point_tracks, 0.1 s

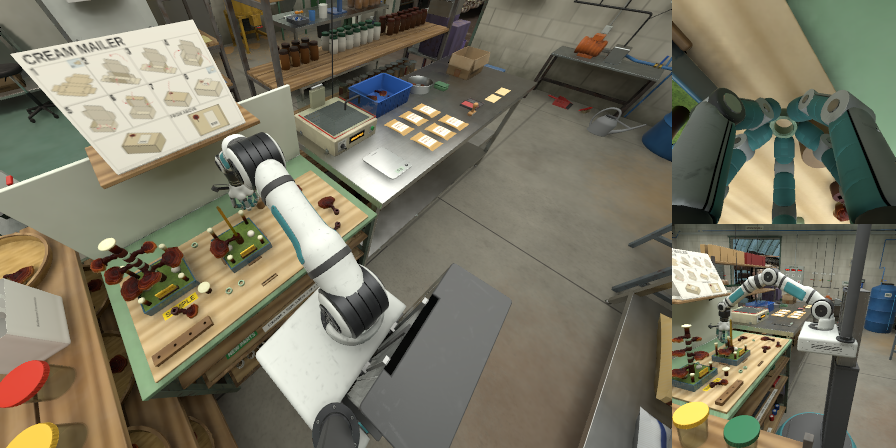R -401 -87 1021, -4 55 84, 71 -57 41, 19, tips 0 -18 146, 17 -6 146, 10 14 146, -10 14 146, -17 -6 146. Base. Camera 856, 0 -58 -81
0: (238.7, 185.7, 0.921)
1: (243.2, 206.1, 1.013)
2: (250.8, 201.5, 1.029)
3: (0.000, -0.018, 0.146)
4: (0.017, -0.006, 0.146)
5: (0.010, 0.014, 0.146)
6: (-0.010, 0.014, 0.146)
7: (-0.017, -0.006, 0.146)
base: (0.000, 0.000, 0.000)

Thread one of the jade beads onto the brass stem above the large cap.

0: (234.9, 177.5, 0.869)
1: (240.8, 197.8, 0.967)
2: (246.1, 195.2, 0.976)
3: (0.000, -0.014, 0.144)
4: (0.010, -0.003, 0.142)
5: (0.006, 0.008, 0.142)
6: (-0.006, 0.008, 0.143)
7: (-0.010, -0.003, 0.142)
